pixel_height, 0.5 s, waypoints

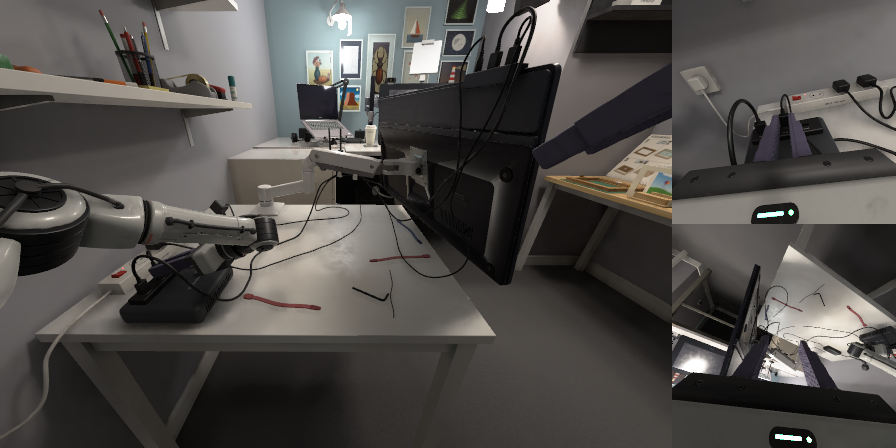R 251 28 247, -12 66 74, -93 18 -31, 56. L -400 314 419, -94 34 -2, 0 7 100, 17. Base. Head 7 26. Camera 400, 0 43 90, 100 0 0

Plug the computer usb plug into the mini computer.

R573145371 L162272073508500508483
